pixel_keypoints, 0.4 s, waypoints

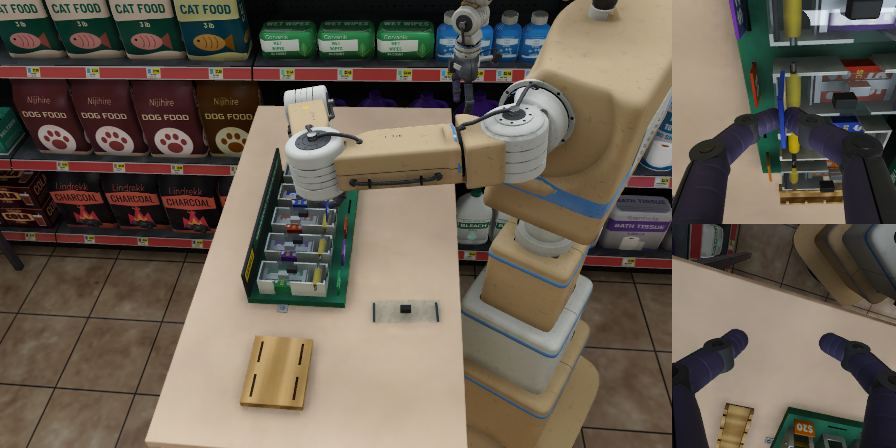R 316 -300 1466, 6 69 72, 15 71 -69, 54, tips 0 -36 146, 0 35 146. L -20 -46 1314, 8 55 83, -99 -3 12, 0, tips 0 7 145, 0 -8 146. Base. Camera 1051, -6 -69 -72

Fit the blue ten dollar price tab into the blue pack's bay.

R628259501619309502628335499t500500500i500501500 L506395571506442566513443566t500486493i500522489 B500500500
